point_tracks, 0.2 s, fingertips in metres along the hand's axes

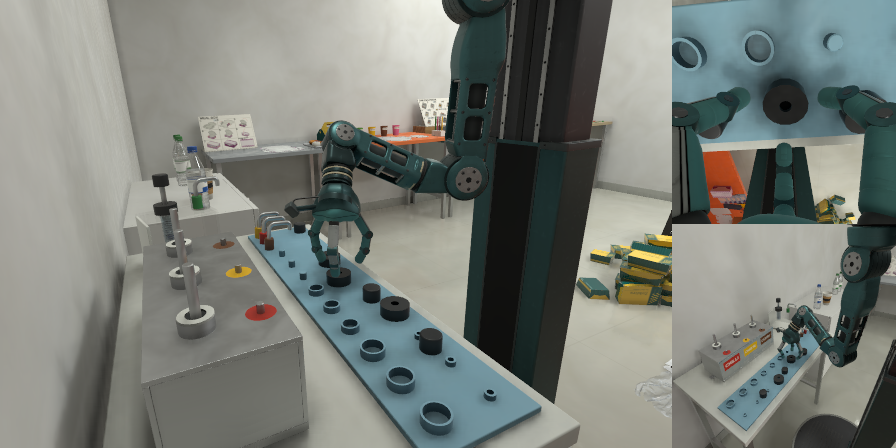R 5 74 789, 3 95 31, 15 -31 94, 72, tips 0 -45 152, 39 22 152, -38 22 152. Base. Camera 376, -4 -95 -31
0: (335.8, 202.5, 0.751)
1: (334.1, 268.9, 0.745)
2: (340.8, 250.6, 0.832)
3 thumb: (0.000, -0.045, 0.152)
4 index: (0.039, 0.022, 0.152)
5 middle: (-0.038, 0.022, 0.152)
base: (0.000, 0.000, 0.000)

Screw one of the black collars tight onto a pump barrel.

0: (335.7, 203.0, 0.752)
1: (334.3, 269.0, 0.747)
2: (340.8, 251.4, 0.831)
3 thumb: (0.000, -0.042, 0.152)
4 index: (0.037, 0.021, 0.152)
5 middle: (-0.036, 0.021, 0.152)
